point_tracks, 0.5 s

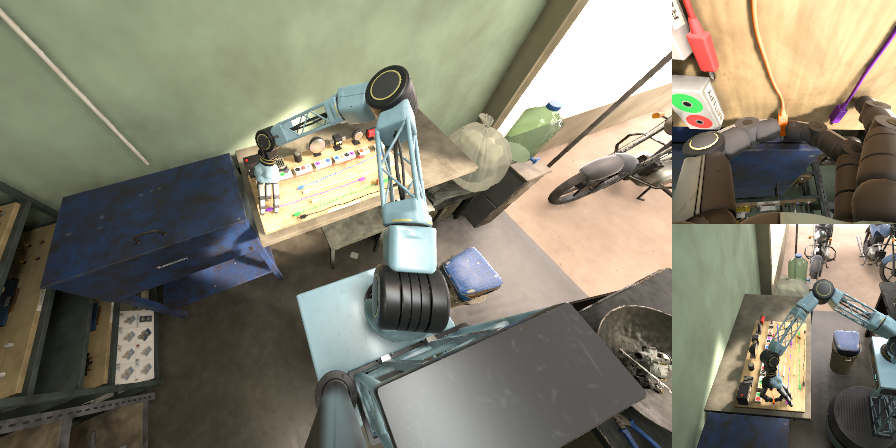R -333 -128 1019, -32 68 66, 46 72 -52, 4, tips 0 -16 158, 30 95 176, 0 11 160, -30 98 175. Camera 848, 0 -51 -86
0: (264.8, 172.9, 0.940)
1: (261.1, 193.1, 1.025)
2: (262.6, 196.6, 1.013)
3: (0.000, -0.016, 0.158)
4: (0.030, 0.095, 0.176)
5: (0.000, 0.011, 0.160)
6: (-0.030, 0.098, 0.175)

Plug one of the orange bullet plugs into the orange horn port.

0: (264.8, 173.0, 0.940)
1: (261.0, 193.0, 1.026)
2: (262.7, 196.7, 1.012)
3: (0.000, -0.017, 0.158)
5: (0.000, 0.012, 0.160)
